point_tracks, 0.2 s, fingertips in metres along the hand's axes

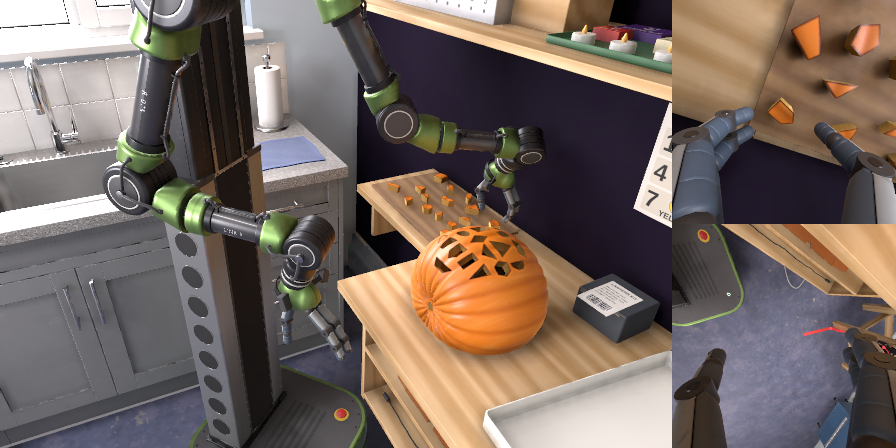R -43 235 989, 25 91 33, 78 1 -63, 126, tips 0 -75 146, 12 74 147, -12 74 147. L 453 -38 1426, 6 83 55, -65 -38 65, 67, tips 0 43 146, 12 -41 147, -12 -41 147. Base. Camera 778, -1 -86 -52
0: (296.0, 289.6, 0.949)
1: (286.5, 336.7, 1.035)
2: (342.1, 348.5, 0.943)
3 thumb: (0.000, -0.075, 0.146)
4 index: (0.012, 0.074, 0.147)
5 middle: (-0.012, 0.074, 0.147)
10: (499.2, 172.2, 1.360)
11: (481.3, 204.1, 1.455)
12: (507.6, 215.3, 1.398)
13 thumb: (0.000, 0.043, 0.146)
14 index: (0.012, -0.041, 0.147)
15 middle: (-0.012, -0.041, 0.147)
base: (0.000, 0.000, 0.000)

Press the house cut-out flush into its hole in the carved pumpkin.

0: (296.0, 289.5, 0.950)
1: (286.6, 336.6, 1.035)
2: (342.1, 348.4, 0.943)
10: (499.1, 172.3, 1.360)
11: (481.3, 204.2, 1.455)
12: (507.6, 215.4, 1.398)
